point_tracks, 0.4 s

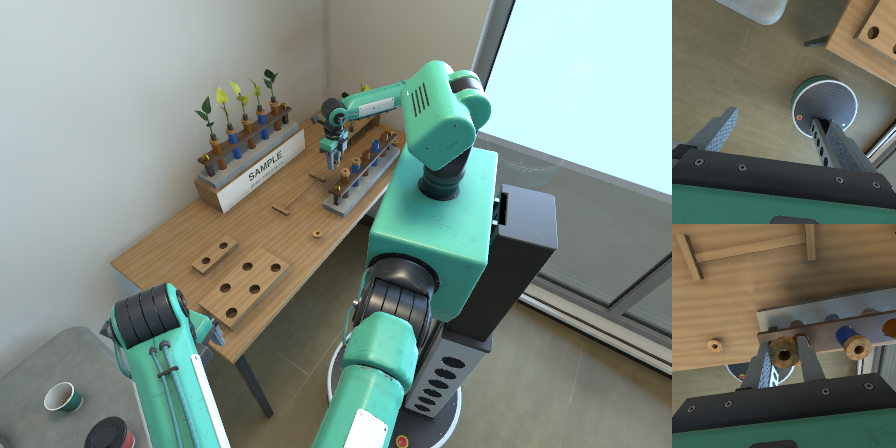R -8 -222 1282, -1 66 75, 55 -62 56, 32. L -241 259 611, 0 66 75, 35 -70 62, 110. Base. Camera 1852, 0 -66 -75
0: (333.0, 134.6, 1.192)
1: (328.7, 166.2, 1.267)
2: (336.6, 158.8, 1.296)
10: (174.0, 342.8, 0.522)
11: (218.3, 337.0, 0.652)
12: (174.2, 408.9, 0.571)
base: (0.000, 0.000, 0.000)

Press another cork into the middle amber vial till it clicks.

0: (353.9, 121.8, 1.239)
1: (349.3, 152.3, 1.317)
2: (355.1, 146.7, 1.341)
10: (174.1, 342.9, 0.521)
11: (218.3, 337.1, 0.652)
12: (174.2, 409.0, 0.571)
